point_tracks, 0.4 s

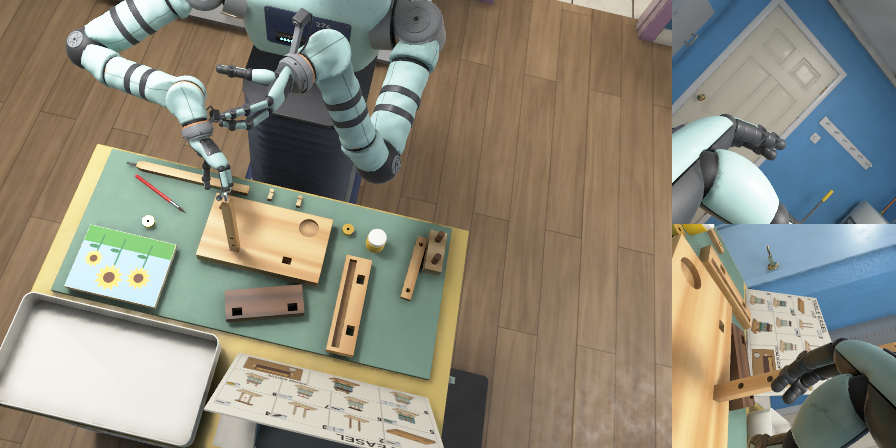R -261 -73 1287, -16 85 51, 72 46 -53, 37, tips 12 15 104, 20 64 105, 5 64 105. L -170 -198 907, -97 5 -22, -16 -87 47, 81, tips 13 10 103, 20 -89 104, 5 -90 105. Base. Camera 1312, 9 -40 -91
0: (217.3, 138.1, 1.226)
1: (205.9, 183.6, 1.302)
2: (222.0, 194.8, 1.272)
3: (0.012, 0.015, 0.104)
4: (0.020, 0.064, 0.105)
5: (0.005, 0.064, 0.105)
10: (301.3, 92.3, 0.933)
11: (221.3, 68.0, 0.930)
12: (225.7, 118.8, 0.883)
13: (0.013, 0.010, 0.103)
14: (0.020, -0.089, 0.104)
15: (0.005, -0.090, 0.105)
base: (0.000, 0.000, 0.000)

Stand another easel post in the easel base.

0: (203.6, 137.7, 1.233)
1: (201.6, 176.8, 1.329)
2: (212.0, 191.1, 1.294)
3: (0.012, 0.014, 0.104)
10: (301.2, 92.3, 0.933)
11: (221.2, 68.0, 0.930)
12: (225.7, 118.8, 0.883)
